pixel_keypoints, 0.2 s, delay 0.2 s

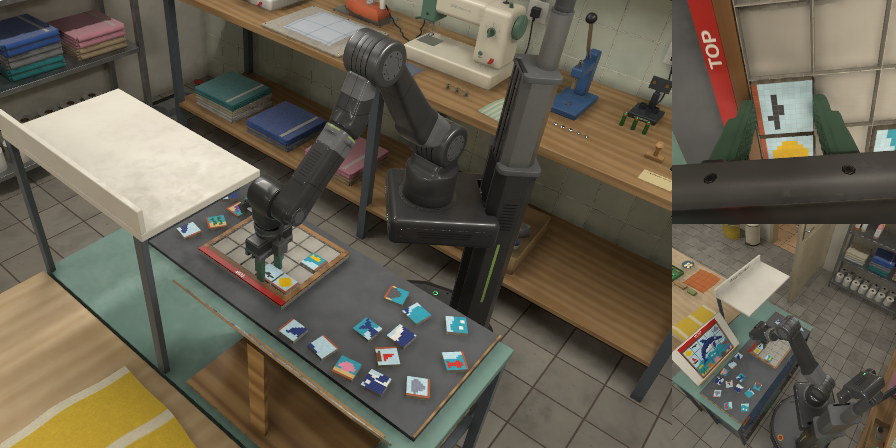R -160 111 1490, -6 77 63, 64 -46 62, 47. Base. Camera 1081, 6 -77 -63

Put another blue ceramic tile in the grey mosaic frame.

R433512500421580497445555503 B500500500
